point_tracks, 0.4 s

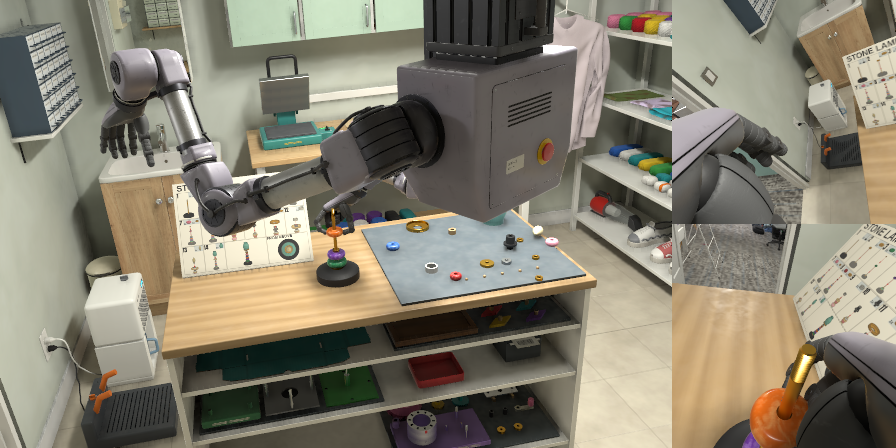R -2 34 1797, -1 100 4, -95 -2 31, 28, tips 16 17 109, 24 76 109, 5 45 62, -12 42 56, -28 40 51. L -425 -147 1311, 8 91 41, 64 27 -72, 96, tips 15 12 123, 26 -105 124, 5 -106 125, -16 -106 122, -40 -102 103. Base. Camera 901, -8 -91 -41
0: (334.5, 193.9, 1.792)
1: (342.0, 234.6, 1.790)
2: (326.5, 234.2, 1.805)
3: (0.016, 0.017, 0.109)
4: (0.024, 0.076, 0.109)
5: (0.005, 0.045, 0.062)
6: (-0.012, 0.042, 0.056)
7: (-0.028, 0.040, 0.051)
10: (126.2, 100.1, 1.262)
11: (149.4, 160.4, 1.269)
12: (127.7, 150.3, 1.352)
13: (0.015, 0.012, 0.123)
14: (0.026, -0.105, 0.124)
15: (0.005, -0.106, 0.125)
16: (-0.016, -0.106, 0.122)
17: (-0.040, -0.102, 0.103)
base: (0.000, 0.000, 0.000)

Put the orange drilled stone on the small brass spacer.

0: (335.6, 207.2, 1.809)
1: (340.7, 247.5, 1.809)
2: (330.0, 247.1, 1.820)
3: (0.016, 0.018, 0.109)
4: (0.024, 0.074, 0.109)
6: (-0.012, 0.043, 0.056)
7: (-0.027, 0.040, 0.051)
10: (126.3, 100.2, 1.262)
11: (149.5, 160.5, 1.269)
12: (127.7, 150.4, 1.352)
